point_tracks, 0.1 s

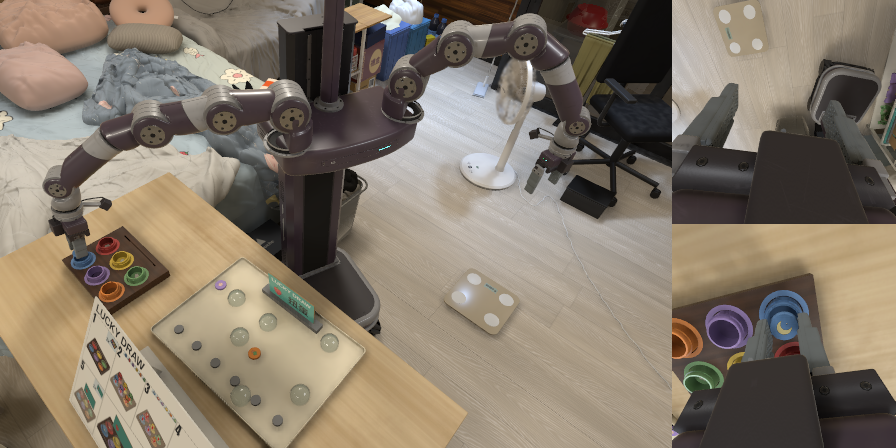R -705 68 1177, -19 76 62, -70 -55 45, 30. L 629 -123 1314, -7 68 73, -87 31 -37, 94. Base. Camera 1023, 7 -68 -73
0: (68.6, 214.0, 1.102)
1: (81.4, 253.1, 1.166)
2: (73.4, 242.6, 1.189)
10: (558.4, 151.2, 1.227)
11: (527.8, 188.0, 1.293)
12: (553.7, 177.7, 1.335)
base: (0.000, 0.000, 0.000)

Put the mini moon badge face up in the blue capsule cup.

0: (69.5, 215.9, 1.106)
1: (81.4, 253.8, 1.172)
2: (75.0, 245.3, 1.190)
10: (558.4, 151.1, 1.227)
11: (527.8, 188.0, 1.293)
12: (553.7, 177.6, 1.335)
